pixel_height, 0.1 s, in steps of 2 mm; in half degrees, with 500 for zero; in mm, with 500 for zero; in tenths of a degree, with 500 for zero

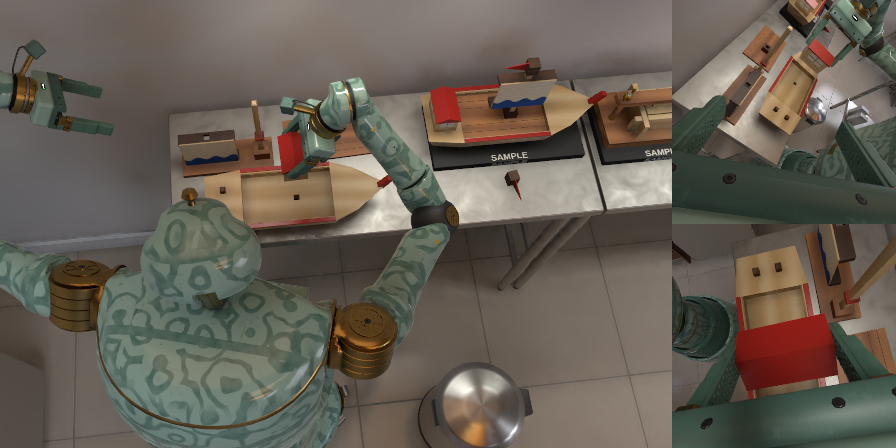R -59 1284 647, -52 85 -8, -15 0 99, 83. L -409 1152 666, 81 57 12, 38 -36 -85, 110. Base. Camera 2342, 2 93 36, 100 -2 0

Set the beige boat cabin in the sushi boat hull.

R266161523500502500490 L099109595 B500500500
